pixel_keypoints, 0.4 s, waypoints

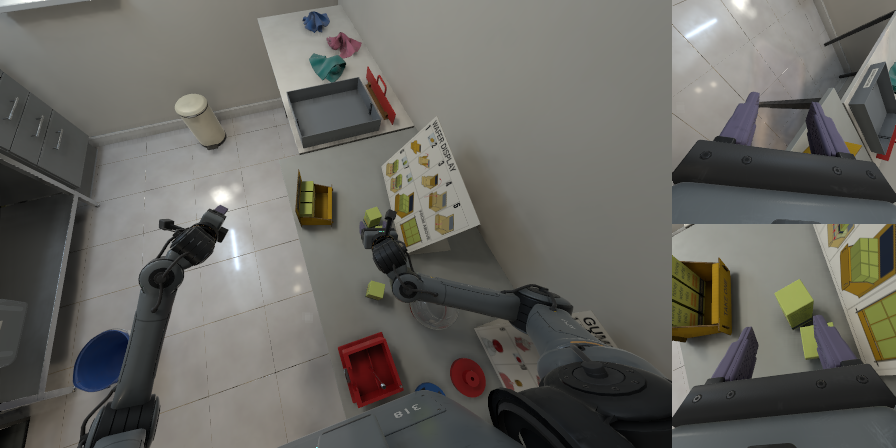R 126 8 759, -4 -37 93, 100 -1 4, 68. L -370 -18 701, -22 -34 92, 53 -83 -18, 58. Base. Camera 1616, 0 -40 -92

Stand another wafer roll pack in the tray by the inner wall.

R559539482536514487563513483 L370511500387474500377505500 B500500500
